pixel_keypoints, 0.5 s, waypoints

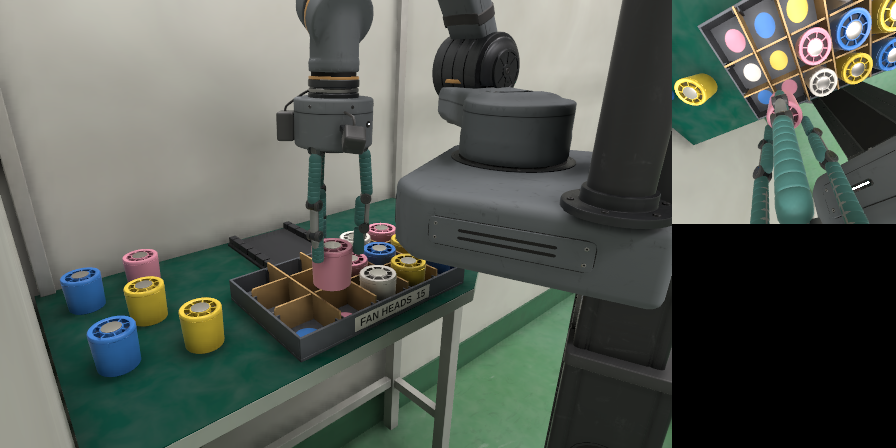R -5 27 626, -1 94 34, 53 -28 80, 56. Base. Camera 389, -1 -93 -36

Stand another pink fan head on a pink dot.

R507398518493534523519510513 B500500500
